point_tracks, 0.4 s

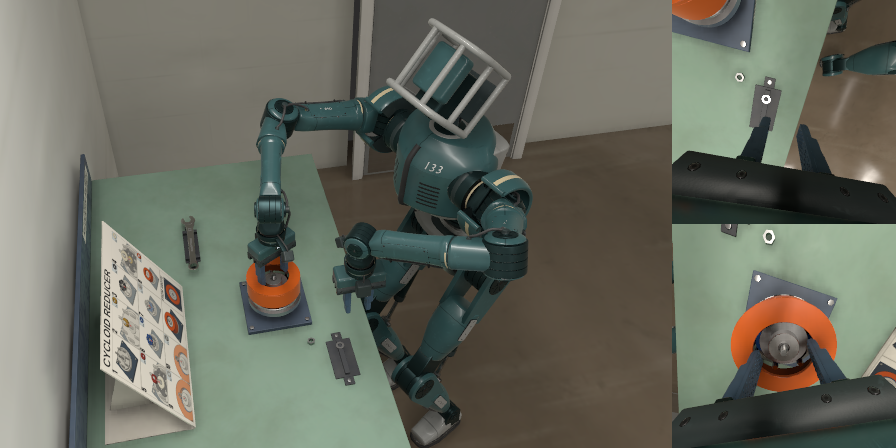R -154 120 1754, -3 73 68, -73 45 -52, 60. L 49 187 1648, -2 73 68, 97 -15 18, 36. Base. Camera 1408, 3 -73 -68
0: (270.4, 236.8, 1.673)
1: (284.6, 264.2, 1.775)
2: (259.2, 280.2, 1.734)
10: (358.6, 268.5, 1.566)
11: (368.4, 302.2, 1.654)
12: (344.6, 306.4, 1.643)
base: (0.000, 0.000, 0.000)

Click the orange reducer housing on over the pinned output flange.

0: (270.7, 239.6, 1.678)
1: (286.2, 265.8, 1.783)
2: (257.9, 283.7, 1.736)
10: (358.9, 268.4, 1.566)
11: (368.6, 302.1, 1.654)
12: (344.9, 306.2, 1.643)
